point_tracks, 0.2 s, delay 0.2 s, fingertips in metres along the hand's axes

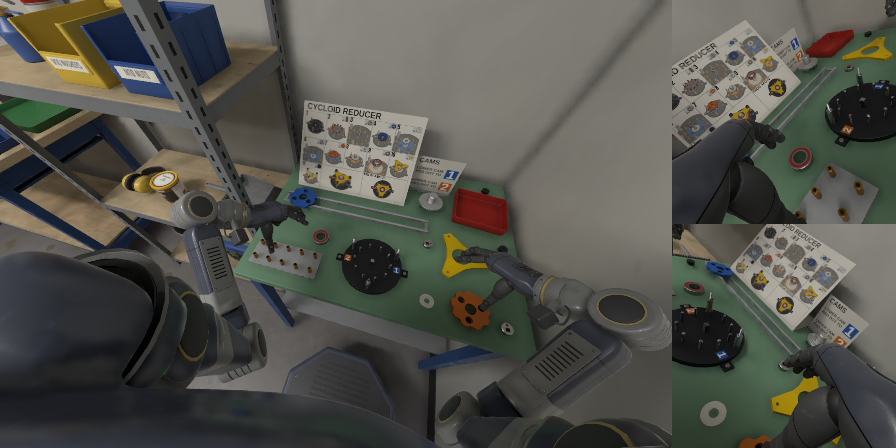R 327 137 537, -23 48 84, -23 -87 44, 96, tips 15 -12 123, 21 106 124, 4 106 125, -13 107 122, -28 104 102. L -132 30 615, 26 60 76, -70 66 -28, 96, tips 15 12 123, 23 -106 124, 6 -106 125, -10 -40 66, -22 -39 60. Base. Head 16 54. Camera 643, 0 -59 -81
0: (517.3, 263.4, 0.436)
1: (483.7, 304.9, 0.512)
2: (459.9, 257.3, 0.563)
3 thumb: (0.015, -0.012, 0.123)
4 index: (0.021, 0.106, 0.124)
5 middle: (0.004, 0.106, 0.125)
6 ring: (-0.013, 0.107, 0.122)
7 little: (-0.028, 0.104, 0.102)
10: (265.3, 205.1, 0.524)
11: (270.4, 248.4, 0.599)
12: (302.5, 220.0, 0.631)
13 thumb: (0.015, 0.012, 0.123)
14 index: (0.023, -0.106, 0.124)
15 middle: (0.006, -0.106, 0.125)
16 ring: (-0.010, -0.040, 0.066)
17 little: (-0.022, -0.039, 0.060)
base: (0.000, 0.000, 0.000)
head: (0.279, 0.941)

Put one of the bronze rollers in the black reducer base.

0: (517.1, 263.3, 0.436)
1: (483.6, 304.8, 0.512)
2: (459.8, 257.2, 0.563)
10: (272.8, 212.7, 0.524)
11: (274.8, 254.2, 0.600)
12: (306.4, 226.7, 0.635)
13 thumb: (0.015, 0.006, 0.124)
14 index: (0.023, -0.097, 0.125)
15 middle: (0.006, -0.100, 0.125)
17 little: (-0.021, -0.039, 0.060)
